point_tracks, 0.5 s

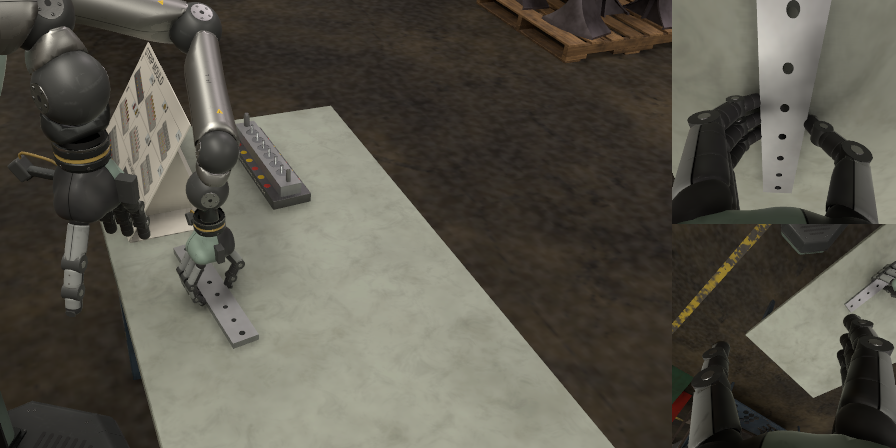R -285 45 895, -6 80 60, 19 -59 79, 126, tips 0 -75 145, 23 74 147, 0 74 147, -23 74 147. L -244 124 1457, -6 80 60, 87 -26 43, 46, tips 0 32 145, 23 -32 146, 0 -32 146, -23 -32 146. Base. Camera 1008, 6 -80 -60
0: (86.4, 178.2, 0.822)
1: (72.8, 300.0, 0.837)
2: (125.7, 224.9, 0.952)
3: (0.000, -0.075, 0.145)
4: (0.023, 0.074, 0.147)
5: (0.000, 0.074, 0.147)
6: (-0.023, 0.074, 0.147)
10: (209.4, 238.0, 1.385)
11: (227.7, 280.6, 1.471)
12: (196.5, 290.5, 1.443)
13: (0.000, 0.032, 0.145)
14: (0.023, -0.032, 0.146)
15: (0.000, -0.032, 0.146)
16: (-0.023, -0.032, 0.146)
base: (0.000, 0.000, 0.000)

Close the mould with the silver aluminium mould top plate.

0: (87.1, 178.3, 0.822)
1: (73.5, 300.2, 0.837)
2: (126.3, 225.0, 0.952)
10: (210.6, 218.4, 1.374)
11: (225.9, 263.3, 1.457)
12: (201.6, 270.9, 1.436)
13: (0.000, 0.005, 0.136)
14: (0.023, -0.017, 0.143)
15: (0.000, -0.016, 0.143)
16: (-0.023, -0.016, 0.143)
